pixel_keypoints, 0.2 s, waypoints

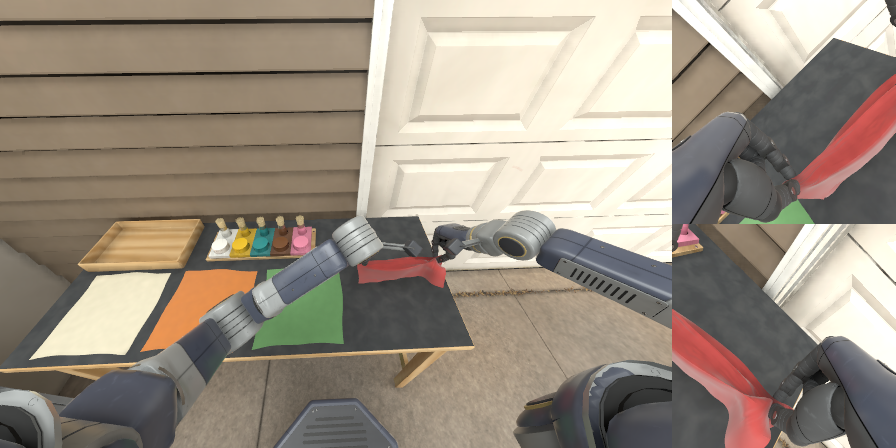R 278 88 612, -3 70 71, -25 -70 67, 0, tips 16 38 123, 17 53 125, 7 45 63, -10 43 56, -22 41 51. L 77 94 607, 3 70 71, -17 71 -68, 0, tips 16 -38 123, 18 -51 124, 7 -45 63, -10 -43 56, -22 -41 51. Base. Camera 673, 0 -70 -72

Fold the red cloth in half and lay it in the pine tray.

R618501500603553495597540504t500511496i502489495m500499501r500500500l500500500 L530505500527555500528546500t500490497i500508497m500500500r500500500l500500500 B502513500
